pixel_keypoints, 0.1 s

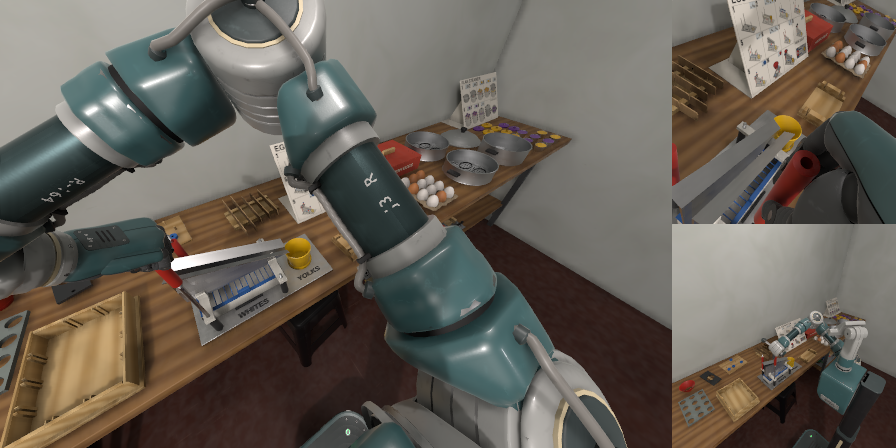R -308 61 381, -21 50 84, 65 -57 51, 6, tips 16 32 124, 16 59 125, 7 45 63, -10 43 56, -22 42 51. Base. Head -35 45. Camera 627, 0 -70 -71

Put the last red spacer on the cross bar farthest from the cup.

R278503514315560514327549506t501507498i501493498m500500500r500500501l501499500 B500500500
